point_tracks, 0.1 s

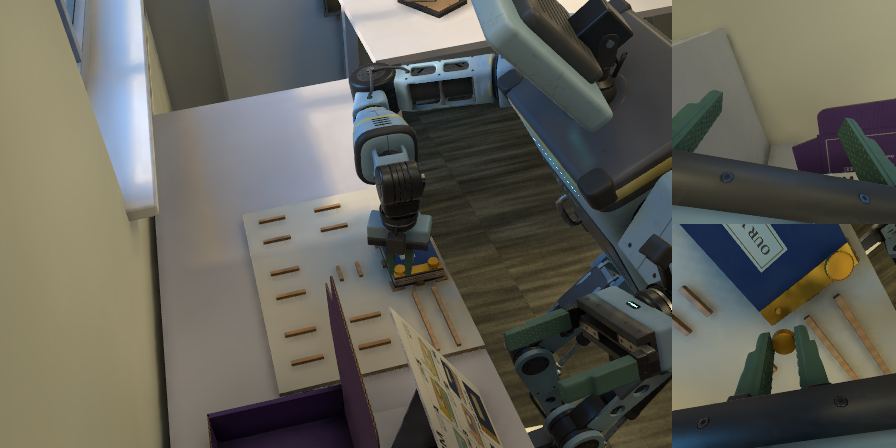R 122 83 1397, 7 74 67, 97 10 -21, 21. L 208 138 737, -94 32 -12, -20 -24 95, 110. Base. Camera 1855, -8 -74 -66
0: (398.2, 219.6, 1.316)
1: (388.6, 265.2, 1.401)
2: (409.8, 267.5, 1.393)
10: (647.6, 320.8, 0.752)
11: (513.5, 335.7, 0.799)
12: (574.8, 390.0, 0.675)
base: (0.000, 0.000, 0.000)

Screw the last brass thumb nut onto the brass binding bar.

0: (398.3, 219.7, 1.316)
1: (394.0, 265.9, 1.399)
2: (404.4, 267.0, 1.395)
10: (647.7, 320.6, 0.751)
11: (513.5, 335.5, 0.799)
12: (574.6, 390.0, 0.675)
